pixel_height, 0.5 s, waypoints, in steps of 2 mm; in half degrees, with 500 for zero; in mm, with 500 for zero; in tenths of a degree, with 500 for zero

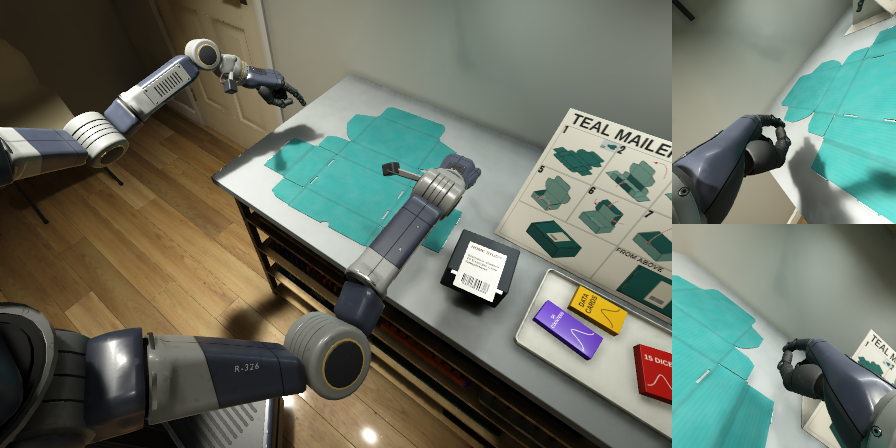R 235 581 529, 18 94 29, 51 -34 79, 0, tips 33 78 95, 29 110 122, 6 40 64, -10 37 59, -22 37 55. L -169 572 823, 19 98 8, -91 21 -36, 0, tips 33 -78 94, 29 -110 122, 6 -40 64, -10 -38 58, -22 -37 55. Base. Camera 1505, -2 80 59, 100 3 0

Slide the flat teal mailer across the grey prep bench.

R440203431t500500500i500501500m500500500r500500501l500500500 L284127436t500500500m500500500r500500500l500500500 B500500500
